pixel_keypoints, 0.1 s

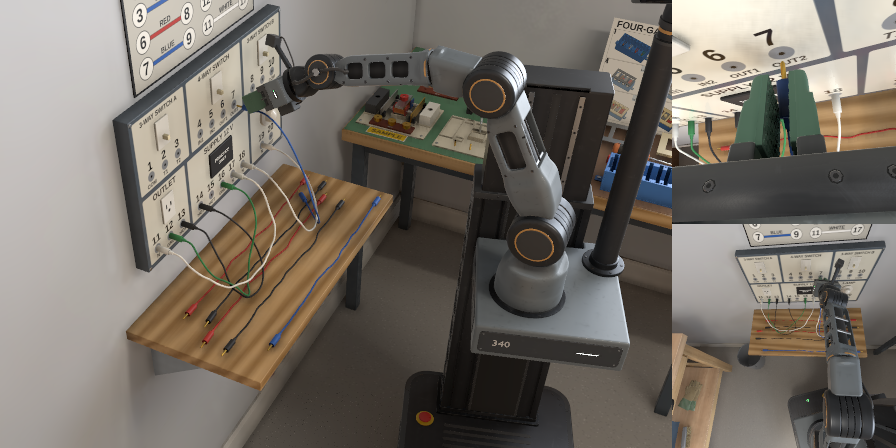R -173 -255 1738, -83 24 51, 41 -37 84, 11. Base. Camera 1213, 3 -79 -62

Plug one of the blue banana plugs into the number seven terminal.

R460288501412318504416314498 B500500500
